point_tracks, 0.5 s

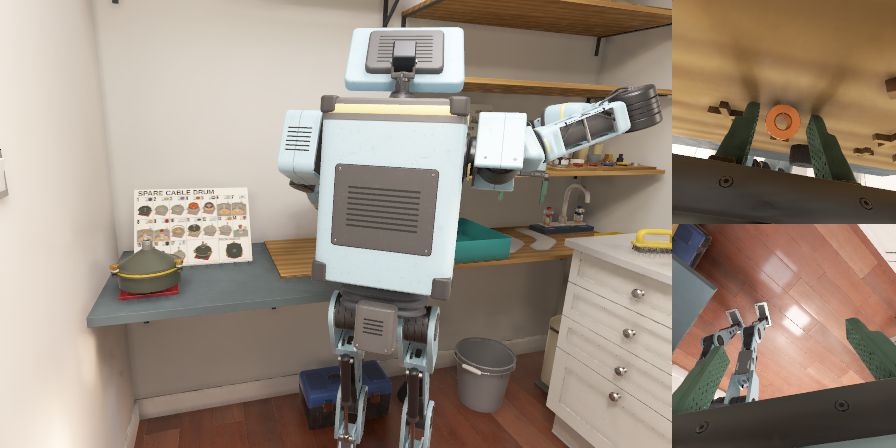R 591 -82 1336, -3 97 25, 95 10 -30, 110. L 18 99 1712, 11 92 -37, 98 -3 21, 45. Base. Camera 1359, 3 -97 -25
0: (525.2, 159.5, 1.306)
1: (498.2, 195.5, 1.356)
2: (542.2, 199.0, 1.317)
10: (336.2, 220.2, 1.756)
11: (347.1, 246.9, 1.718)
12: (331.6, 247.6, 1.705)
base: (0.000, 0.000, 0.000)

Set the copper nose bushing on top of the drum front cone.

0: (525.2, 159.4, 1.306)
1: (498.3, 195.5, 1.355)
2: (542.2, 198.9, 1.317)
10: (336.2, 219.2, 1.755)
11: (343.8, 246.0, 1.715)
12: (334.9, 246.4, 1.707)
